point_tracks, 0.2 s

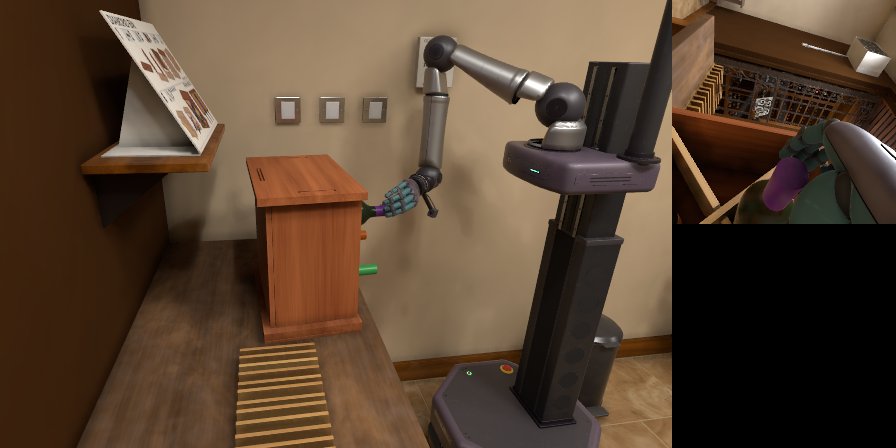R 128 -35 1170, -90 40 -18, 24 10 -97, 70, tips 15 5 125, 21 88 126, 4 91 126, -13 92 122, -27 90 109. Base. Camera 631, 2 -93 -37
0: (420.8, 192.7, 1.192)
1: (377.0, 208.9, 1.214)
2: (388.5, 211.1, 1.127)
3: (0.015, 0.005, 0.125)
4: (0.021, 0.088, 0.126)
5: (0.004, 0.091, 0.126)
6: (-0.013, 0.092, 0.122)
7: (-0.027, 0.090, 0.109)
base: (0.000, 0.000, 0.000)

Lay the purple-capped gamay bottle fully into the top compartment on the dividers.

0: (437.3, 194.7, 1.212)
1: (393.6, 208.6, 1.230)
2: (405.3, 210.7, 1.149)
3: (0.015, 0.008, 0.125)
4: (0.021, 0.087, 0.125)
5: (0.004, 0.086, 0.126)
6: (-0.013, 0.087, 0.122)
7: (-0.027, 0.086, 0.109)
